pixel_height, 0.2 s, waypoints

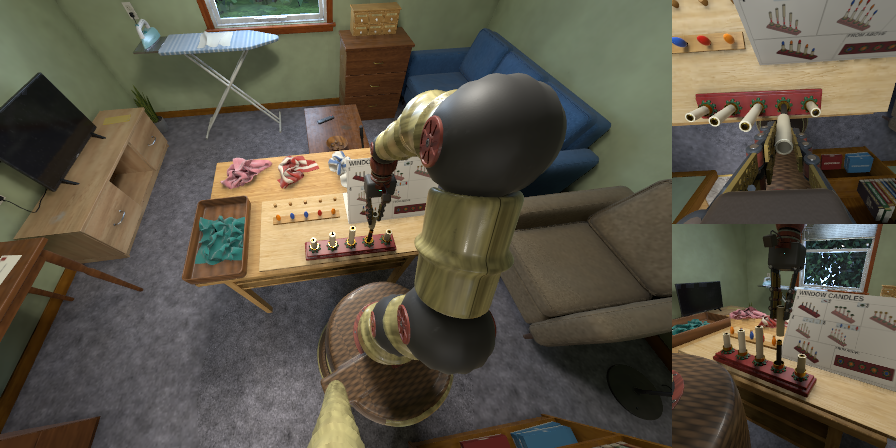R 141 688 449, 2 99 -15, 99 0 12, 23. Camera 925, 0 85 52, 100 0 0

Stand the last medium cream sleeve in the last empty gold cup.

R373218231500500500490
